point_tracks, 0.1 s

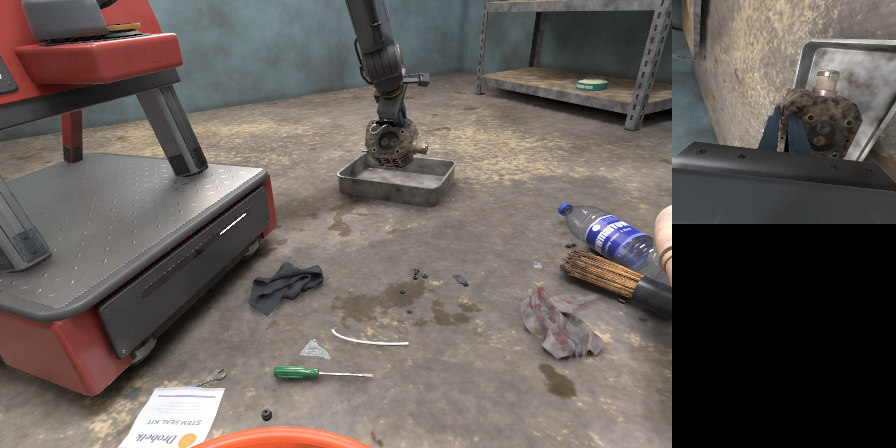R 188 -285 1177, 31 30 90, -27 94 -22, 14. Camera 509, -7 -88 -47
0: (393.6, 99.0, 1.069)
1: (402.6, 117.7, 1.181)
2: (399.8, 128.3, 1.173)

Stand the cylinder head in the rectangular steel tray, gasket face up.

0: (394.1, 99.5, 1.067)
1: (402.0, 120.1, 1.178)
2: (400.3, 126.4, 1.174)
